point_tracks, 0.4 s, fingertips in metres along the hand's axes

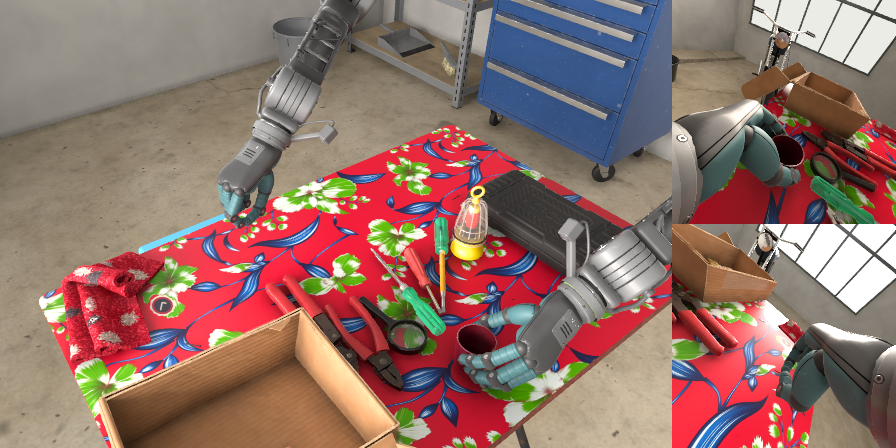R -146 2 951, -13 86 50, -61 33 -72, 0, tips 17 40 106, 19 51 108, 6 44 63, -10 42 56. L 184 165 785, -77 30 56, 31 -60 74, 44, tips 16 -14 124, 21 -72 125, 4 -74 125, -13 -71 122. Base. Camera 658, 0 -77 -63
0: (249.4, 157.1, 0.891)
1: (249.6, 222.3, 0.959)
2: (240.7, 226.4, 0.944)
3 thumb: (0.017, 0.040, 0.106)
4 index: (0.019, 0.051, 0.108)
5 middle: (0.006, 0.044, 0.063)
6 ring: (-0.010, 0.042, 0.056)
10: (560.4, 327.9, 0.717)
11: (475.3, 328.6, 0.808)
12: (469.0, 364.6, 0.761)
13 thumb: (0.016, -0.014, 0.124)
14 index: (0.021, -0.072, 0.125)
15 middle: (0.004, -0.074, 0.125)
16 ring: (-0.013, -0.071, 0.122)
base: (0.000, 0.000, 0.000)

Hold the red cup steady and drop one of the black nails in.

0: (299.8, 168.7, 0.849)
1: (292.8, 240.0, 0.906)
2: (285.5, 244.1, 0.890)
3 thumb: (0.018, 0.049, 0.101)
4 index: (0.021, 0.044, 0.103)
6 ring: (-0.010, 0.041, 0.057)
10: (560.7, 328.1, 0.717)
11: (474.8, 332.7, 0.803)
12: (470.0, 360.4, 0.766)
13 thumb: (0.015, -0.026, 0.122)
14 index: (0.021, -0.065, 0.124)
15 middle: (0.004, -0.072, 0.124)
16 ring: (-0.012, -0.068, 0.121)
